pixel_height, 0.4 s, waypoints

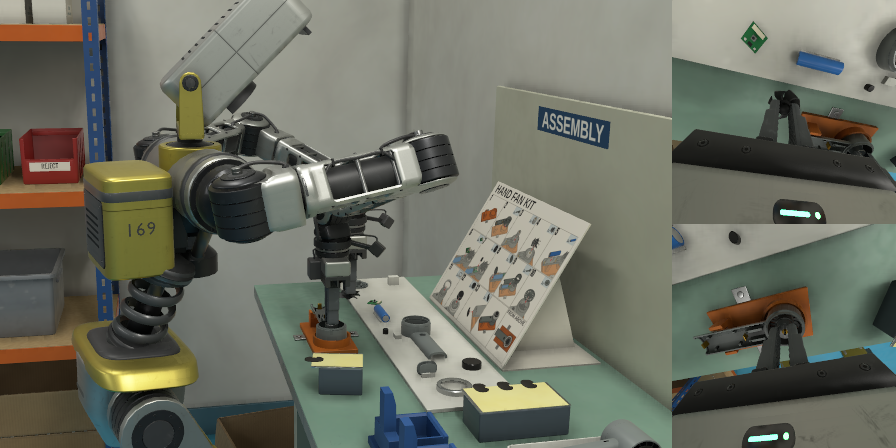R -3 541 1564, 0 100 0, 19 0 -98, 12. L 32 536 1738, 0 100 0, 20 0 -98, 14. Base. Camera 604, 0 23 97, 100 -1 0

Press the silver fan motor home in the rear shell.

R331325041 L348285067500500500494
